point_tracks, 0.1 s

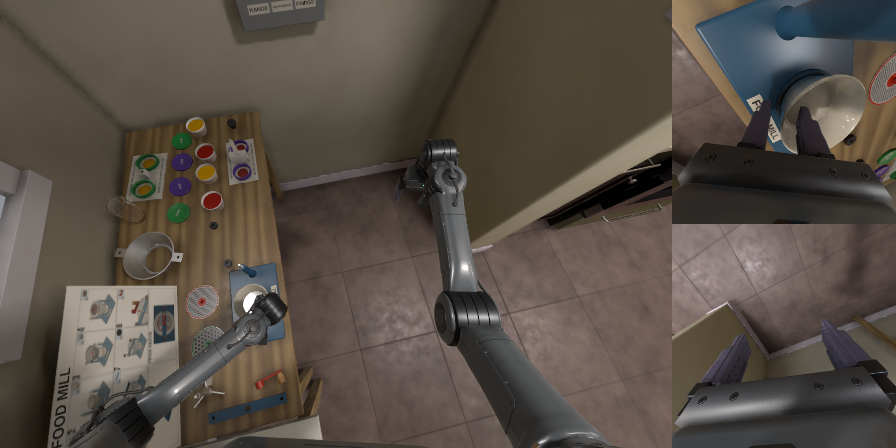R 239 -87 831, 0 36 93, -100 -4 2, 94. L -235 282 921, -29 26 92, -91 -38 -18, 35. Base. Camera 1013, 0 -36 -93
0: (425.3, 173.7, 0.719)
1: (431.8, 195.3, 0.830)
2: (394.5, 193.8, 0.832)
10: (268.1, 307.0, 0.811)
11: (257.9, 303.3, 0.916)
12: (273.5, 308.6, 0.926)
base: (0.000, 0.000, 0.000)

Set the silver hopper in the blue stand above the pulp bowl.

0: (425.3, 173.7, 0.719)
1: (431.9, 195.2, 0.830)
2: (394.5, 193.8, 0.832)
10: (268.1, 307.1, 0.807)
11: (257.9, 303.4, 0.912)
12: (273.5, 308.7, 0.923)
